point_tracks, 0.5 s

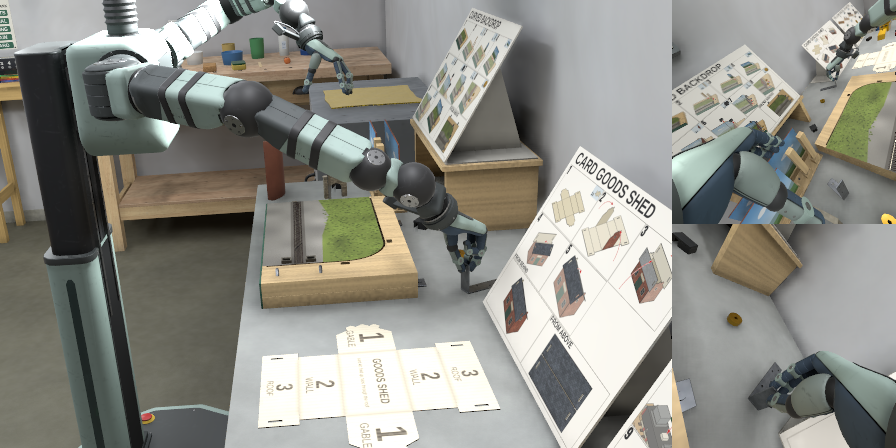R 223 70 1317, 12 92 39, 89 -27 37, 2, tips 12 32 105, 20 47 106, 6 46 106, -9 32 50. L -24 -309 1750, -6 100 7, -93 -8 36, 81, tips 13 10 103, 18 -89 104, 3 -89 105, -11 -90 102. Base. Camera 590, -5 -94 -35
0: (460.5, 198.8, 1.271)
1: (458.9, 265.1, 1.313)
2: (469.3, 261.5, 1.321)
3: (0.012, 0.032, 0.105)
4: (0.020, 0.047, 0.106)
5: (0.006, 0.046, 0.106)
6: (-0.009, 0.032, 0.050)
10: (327.9, 35.1, 1.742)
11: (304.6, 87.7, 1.769)
12: (345.1, 88.5, 1.732)
13: (0.013, 0.010, 0.103)
14: (0.018, -0.089, 0.104)
15: (0.003, -0.089, 0.105)
16: (-0.011, -0.090, 0.102)
base: (0.000, 0.000, 0.000)

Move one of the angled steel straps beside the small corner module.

0: (460.5, 198.7, 1.271)
1: (454.9, 266.5, 1.310)
2: (473.3, 260.0, 1.324)
3: (0.012, 0.024, 0.104)
4: (0.020, 0.055, 0.105)
5: (0.006, 0.055, 0.105)
6: (-0.009, 0.034, 0.055)
10: (327.9, 35.1, 1.742)
11: (304.5, 87.7, 1.768)
12: (345.1, 88.6, 1.732)
